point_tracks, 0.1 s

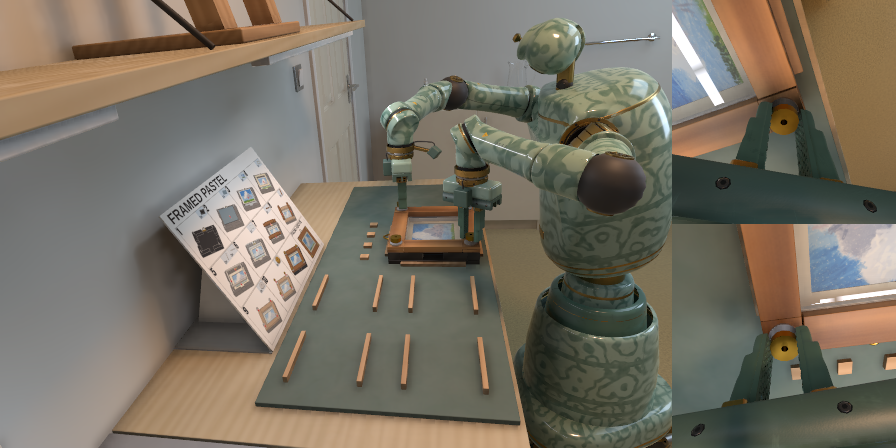R 172 -57 1241, 9 92 39, -9 40 -91, 22. L 290 21 1032, 10 91 40, 71 21 -67, 22. Base. Camera 531, -10 -91 -40
0: (399.9, 155.8, 1.195)
1: (401.4, 198.1, 1.261)
2: (401.9, 203.9, 1.222)
10: (470.7, 179.9, 0.984)
11: (479.1, 235.2, 1.017)
12: (461.3, 230.7, 1.046)
base: (0.000, 0.000, 0.000)

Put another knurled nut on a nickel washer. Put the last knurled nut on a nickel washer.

0: (399.9, 156.2, 1.194)
1: (402.2, 199.1, 1.255)
2: (401.0, 203.6, 1.226)
10: (470.8, 180.1, 0.984)
11: (476.6, 235.2, 1.020)
12: (464.0, 231.1, 1.044)
